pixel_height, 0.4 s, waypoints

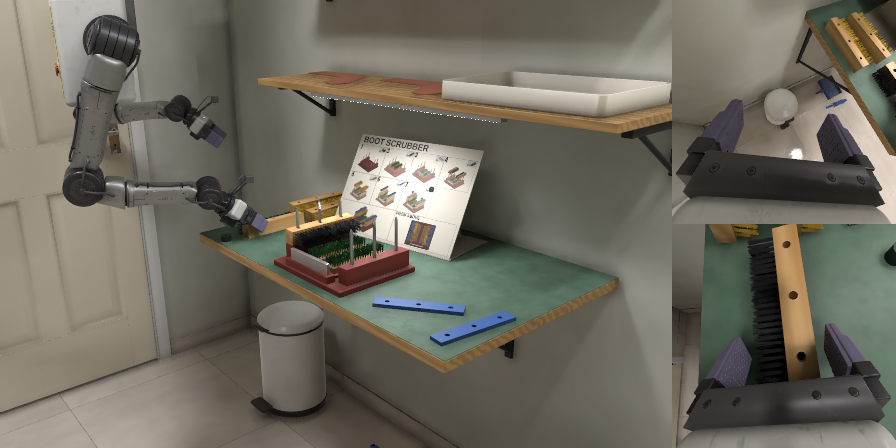R -263 604 1870, 61 67 42, 64 -10 -76, 91. L -417 433 2301, 76 64 4, 5 0 -100, 92. Base. Camera 638, -1 31 95, 100 3 0

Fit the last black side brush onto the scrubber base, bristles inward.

R252223030500500500500 L219138205 B500499500
